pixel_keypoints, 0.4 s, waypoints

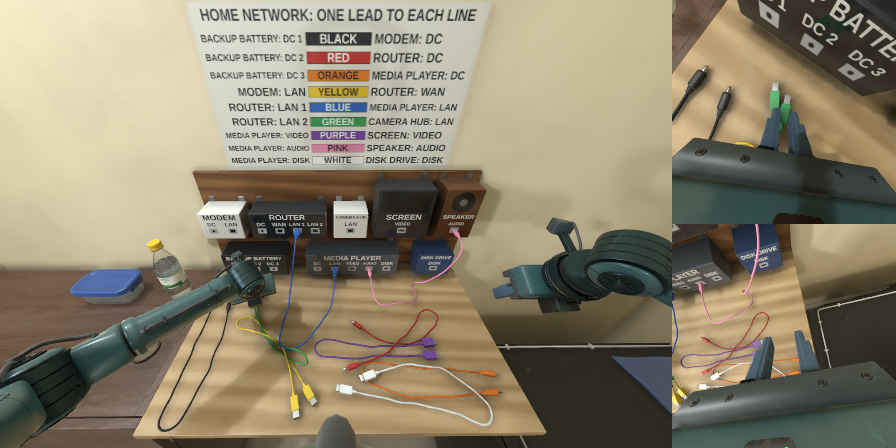R 343 135 463, 0 43 90, 100 0 0, 30. L -232 212 691, -18 46 87, 93 -20 29, 12. Base. Head 0 34. Camera 589, 0 -83 -56

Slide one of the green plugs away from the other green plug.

R724581499 L420597489434608490427609501 B500500500
